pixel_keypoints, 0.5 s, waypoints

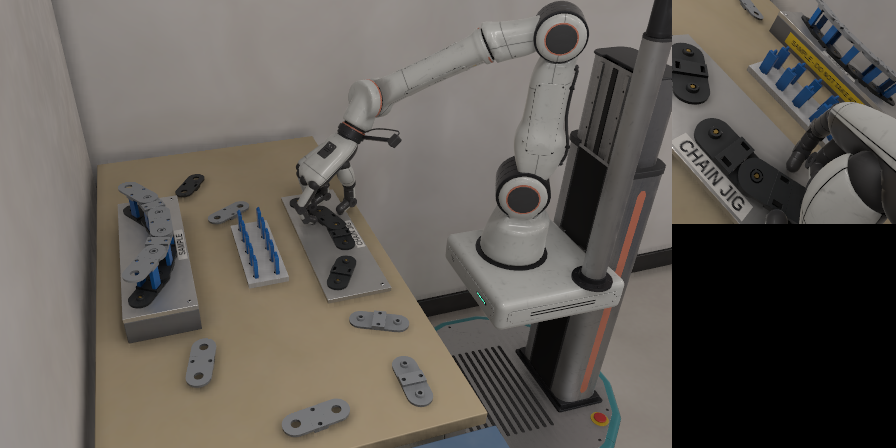R -20 -14 1498, 1 84 55, -84 30 -45, 32, tips 24 31 156, 22 106 160, 9 64 89, -13 60 80, -32 60 72. Base. Camera 828, 0 -83 -55

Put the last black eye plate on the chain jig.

R431390529444455523426459532t499499501i501497498m500498515r499497513l502497508
